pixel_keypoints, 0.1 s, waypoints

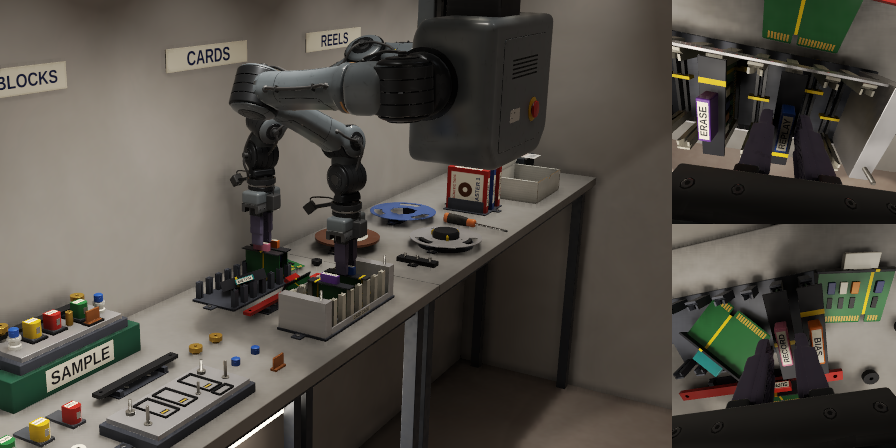R -180 34 2244, -2 96 26, 51 -22 83, 24. L 22 97 2090, -1 96 27, 51 -23 83, 24. Base. Camera 1626, 1 -96 -28

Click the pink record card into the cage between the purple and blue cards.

R425458502420533502430525502 L509486500513559500504566500 B500500500
